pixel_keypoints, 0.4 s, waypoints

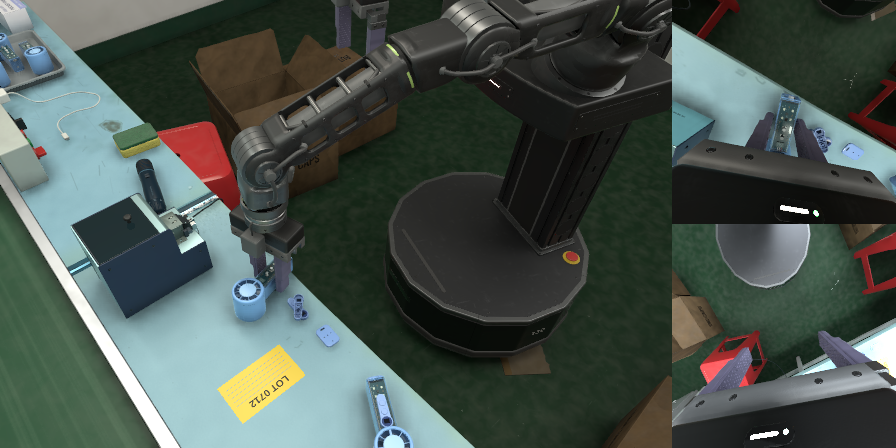R 37 -287 890, 0 67 74, 38 69 -62, 110. L -111 91 892, -3 70 72, 84 41 -36, 36. Camera 746, 0 -67 -74

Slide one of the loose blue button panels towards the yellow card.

R523147500506223500536278499 L431505500449588498421566500
